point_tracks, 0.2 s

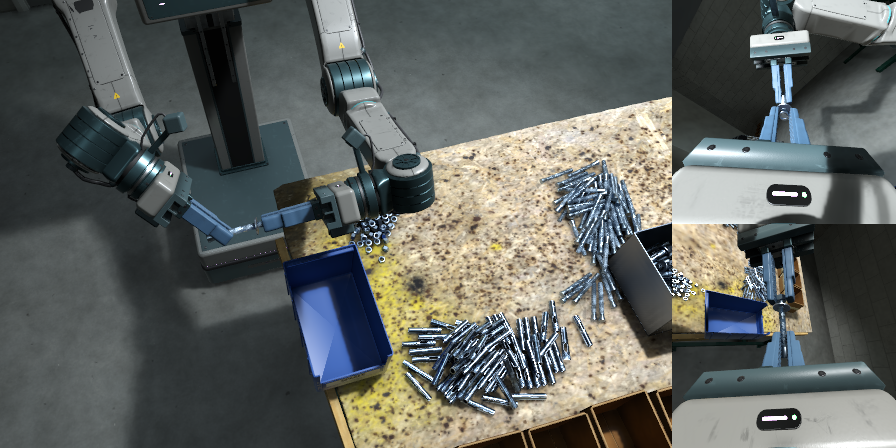R -161 13 821, 73 58 35, 17 33 -93, 8. L -93 -3 827, -96 27 -7, -13 -18 98, 15. Camera 1999, 0 -50 -87
0: (150.1, 180.7, 0.780)
1: (221.7, 228.9, 0.834)
2: (221.4, 235.8, 0.808)
10: (350.3, 198.6, 0.836)
11: (269.6, 218.5, 0.845)
12: (270.0, 222.8, 0.810)

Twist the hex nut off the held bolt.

0: (150.2, 180.6, 0.780)
1: (221.5, 229.9, 0.831)
2: (221.3, 234.8, 0.812)
10: (350.9, 199.0, 0.836)
11: (269.1, 215.8, 0.834)
12: (271.5, 225.8, 0.820)
